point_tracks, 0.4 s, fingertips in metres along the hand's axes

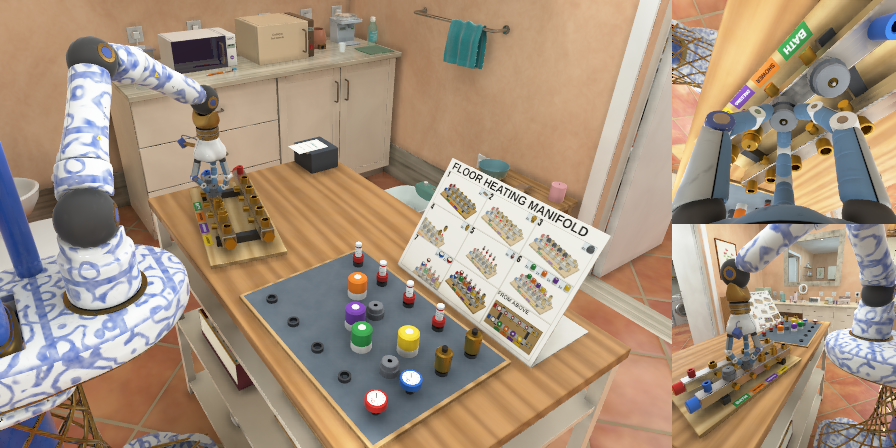R -345 -107 1503, -2 85 52, 80 -30 52, 27, tips 0 -22 146, 18 11 146, -18 10 146. Base. Camera 801, 1 -85 -52
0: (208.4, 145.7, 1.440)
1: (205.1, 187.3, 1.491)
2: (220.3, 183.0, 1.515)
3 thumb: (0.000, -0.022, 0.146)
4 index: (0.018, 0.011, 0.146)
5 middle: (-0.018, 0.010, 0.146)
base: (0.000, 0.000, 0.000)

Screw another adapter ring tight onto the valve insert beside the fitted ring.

0: (208.5, 146.5, 1.441)
1: (207.6, 185.1, 1.507)
2: (218.0, 186.6, 1.501)
3 thumb: (0.000, -0.007, 0.139)
4 index: (0.000, 0.000, 0.136)
5 middle: (0.000, -0.001, 0.135)
